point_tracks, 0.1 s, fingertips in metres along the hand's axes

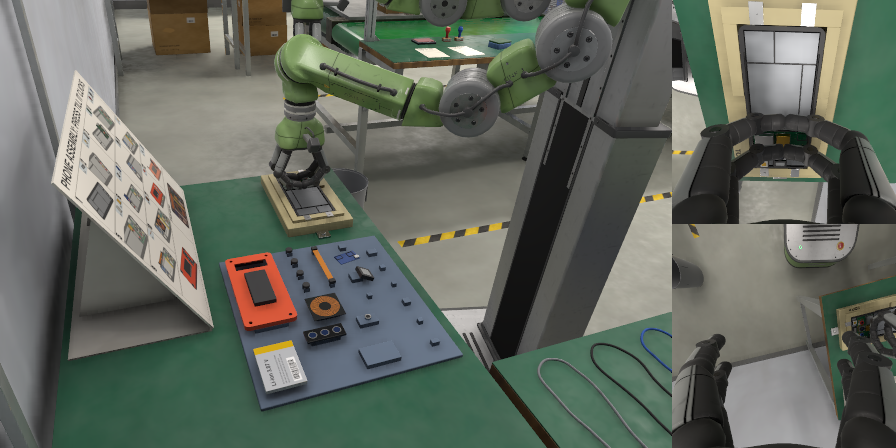R -67 -373 1166, -4 84 54, 12 54 -83, 126, tips 18 -74 147, 18 74 147, -18 74 147, -18 -74 147. L -75 -80 1050, -4 84 54, -94 15 -31, 0, tips 18 7 130, 18 -6 130, -18 -6 130, -18 6 130. Camera 537, 5 -84 -54
0: (306.0, 2.9, 1.101)
1: (303.4, 50.8, 1.227)
2: (307.7, 68.8, 1.105)
3 thumb: (0.018, -0.074, 0.147)
4 index: (0.018, 0.074, 0.147)
5 middle: (-0.018, 0.074, 0.147)
6 ring: (-0.018, -0.074, 0.147)
10: (298.9, 129.3, 0.986)
11: (293.9, 184.8, 1.047)
12: (303.2, 183.6, 1.054)
13 thumb: (0.018, 0.007, 0.130)
14 index: (0.018, -0.006, 0.130)
15 middle: (-0.018, -0.006, 0.130)
16 ring: (-0.018, 0.006, 0.130)

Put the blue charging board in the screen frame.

0: (306.8, 2.5, 1.100)
1: (304.0, 50.5, 1.226)
2: (308.4, 68.4, 1.105)
10: (299.4, 123.7, 0.980)
11: (294.4, 180.0, 1.041)
12: (303.8, 178.7, 1.047)
13 thumb: (0.018, 0.005, 0.129)
14 index: (0.018, -0.002, 0.129)
15 middle: (-0.018, -0.003, 0.128)
16 ring: (-0.018, 0.003, 0.128)
